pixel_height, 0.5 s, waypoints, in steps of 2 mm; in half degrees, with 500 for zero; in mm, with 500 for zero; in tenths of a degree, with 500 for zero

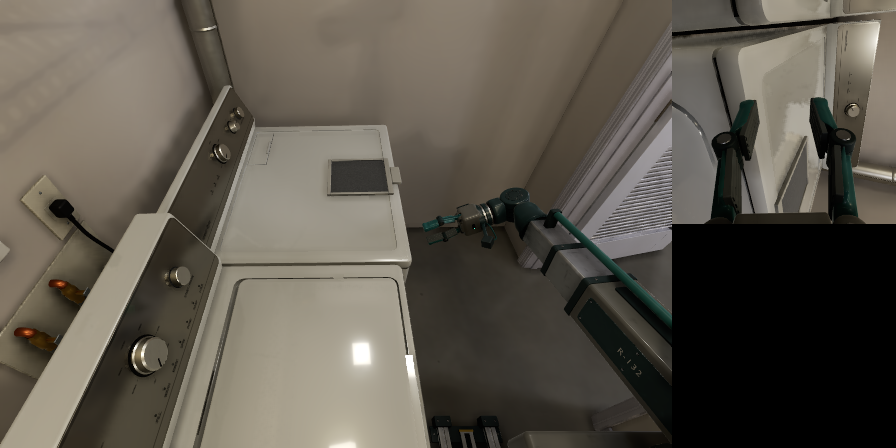R 246 689 594, -93 35 -11, -35 -93 4, 44. Base. Camera 1669, -2 74 68, 100 2 0

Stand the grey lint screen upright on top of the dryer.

R431185486507513513496 B500500500
